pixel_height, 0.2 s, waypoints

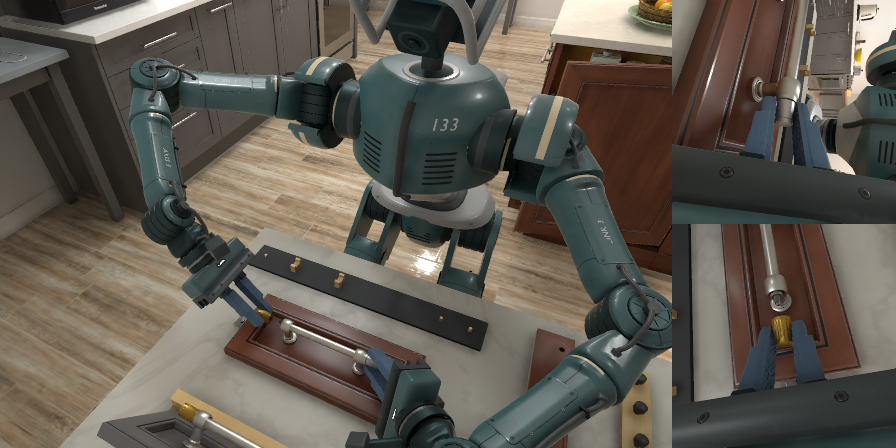R -138 576 451, 63 71 -32, -45 0 -90, 17. L 46 579 358, -35 34 87, 22 -88 43, 17. Base. Camera 627, -1 65 76, 100 2 0

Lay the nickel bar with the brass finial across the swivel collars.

R259312050500500500492 L373363047499499500492 B500500500
